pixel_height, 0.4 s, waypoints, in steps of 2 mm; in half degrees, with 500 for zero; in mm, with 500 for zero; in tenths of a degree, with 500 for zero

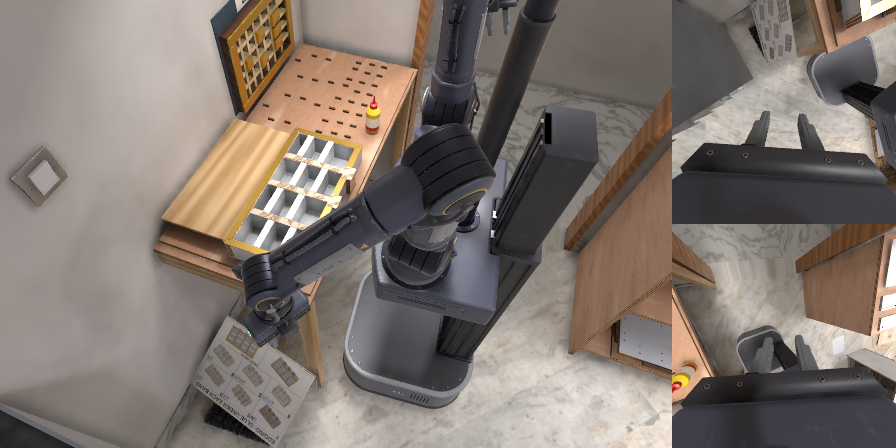R 428 706 1113, 34 94 -6, 85 -33 -40, 31. L -113 828 311, 1 100 1, 78 -1 63, 40. Base. Camera 1879, -1 83 56, 100 2 0

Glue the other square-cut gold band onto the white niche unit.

L302336497539472480500 B500500500
